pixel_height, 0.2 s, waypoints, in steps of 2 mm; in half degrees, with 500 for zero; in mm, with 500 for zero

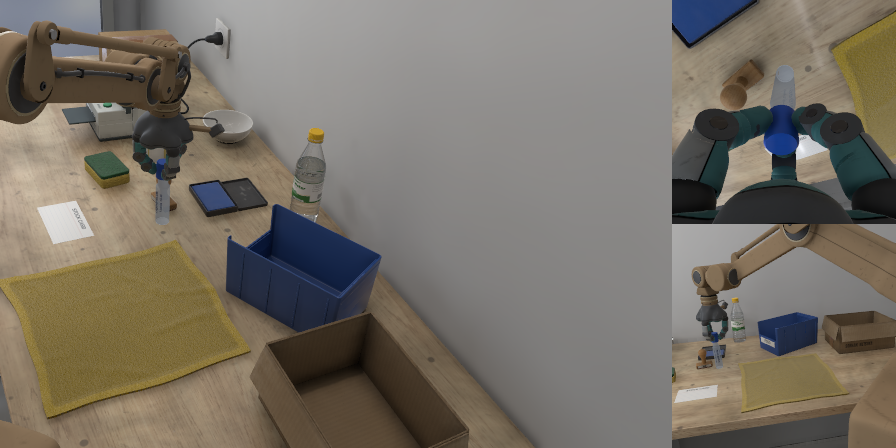R -228 704 1111, 0 100 0, -44 0 -90, 19, tips 0 -22 118, 16 9 119, -17 10 118. Camera 1686, 9 58 81, 99 -16 0

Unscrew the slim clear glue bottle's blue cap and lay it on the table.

R163161497500500500486t500520485i475485472m523486475
